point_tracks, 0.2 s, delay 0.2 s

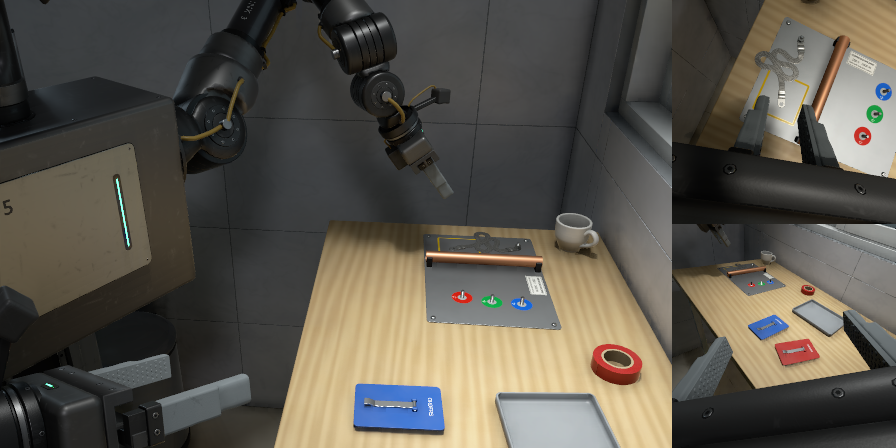R -116 124 504, 73 -10 68, 68 -3 -73, 110. L 184 -66 1094, 57 69 44, 11 46 -88, 30. Camera 1376, 0 -89 -46
0: (32.1, 426.2, 0.422)
1: (151.9, 367.2, 0.551)
2: (236.3, 392.1, 0.456)
10: (404.9, 132.5, 1.041)
11: (444.9, 190.8, 1.072)
12: (437.6, 179.0, 1.115)

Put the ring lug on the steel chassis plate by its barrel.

done
